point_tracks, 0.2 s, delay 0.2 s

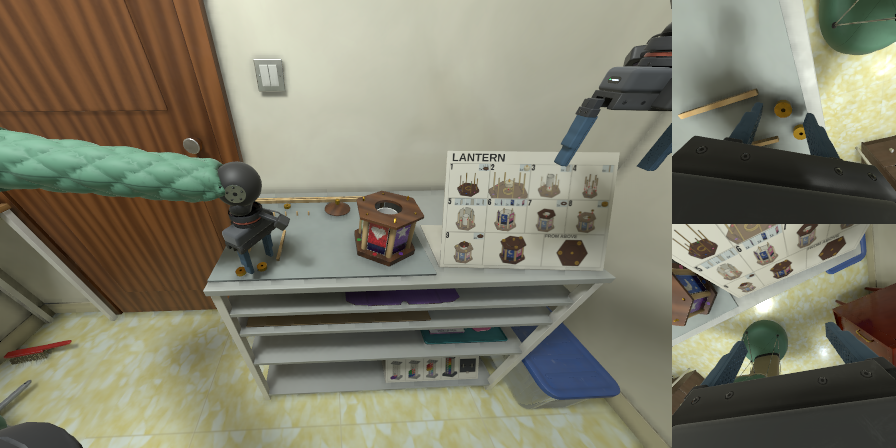R 432 -103 358, 0 81 58, 99 9 -13, 110. L -193 90 566, 0 81 59, -48 52 -71, 58. Base. Camera 447, 0 -81 -59
0: (671.6, 66.7, 0.287)
1: (560.1, 156.2, 0.366)
2: (653.8, 160.7, 0.349)
10: (247.7, 219.9, 0.495)
11: (246.9, 268.9, 0.538)
12: (269.2, 249.5, 0.593)
base: (0.000, 0.000, 0.000)

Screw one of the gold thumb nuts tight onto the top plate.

0: (671.7, 66.7, 0.288)
1: (560.2, 156.2, 0.366)
2: (653.8, 160.7, 0.349)
10: (248.5, 219.7, 0.496)
11: (247.7, 268.6, 0.539)
12: (269.9, 249.3, 0.594)
